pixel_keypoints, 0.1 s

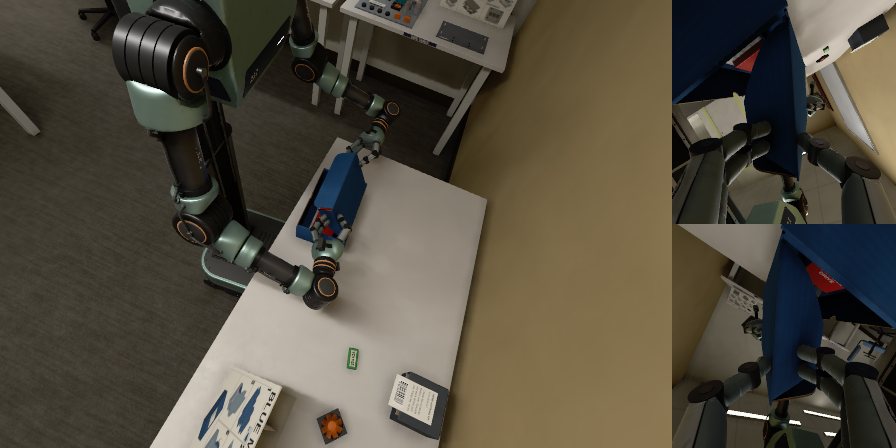R -9 -13 911, 13 -76 63, -92 15 37, 27, tips 0 -22 144, 12 22 145, -12 23 145. L 67 -203 1032, -50 80 -34, 77 22 -60, 28, tips 0 22 144, 12 -22 145, -12 -23 146. Base. Camera 1753, 14 -49 -86

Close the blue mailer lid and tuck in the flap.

R478540521489490525482495523t500506498i500497499m500496500 L525369517512409525506409518t500490498i500505500m500507499 B500500500
